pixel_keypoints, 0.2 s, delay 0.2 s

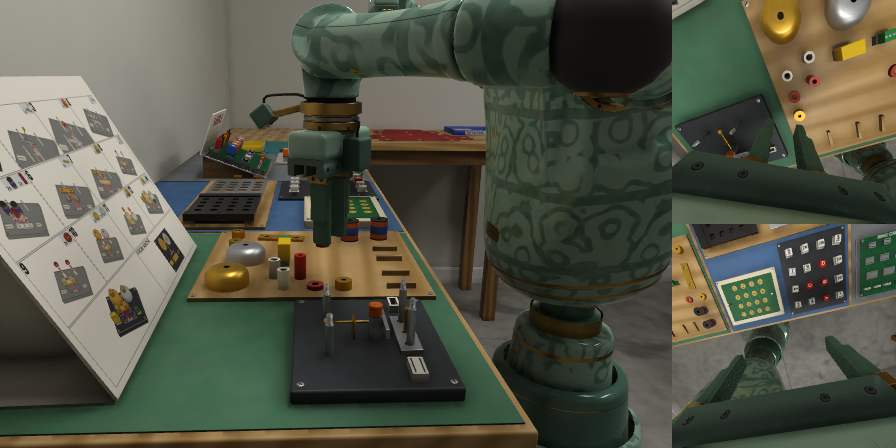R 92 -342 1093, -1 96 27, -6 -27 96, 110. L -7 7 643, -1 96 27, 50 -23 84, 28. Base. Camera 266, 1 -96 -27

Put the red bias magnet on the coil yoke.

R546157500548249500539252500 L465379595479510583451520599 B500500500
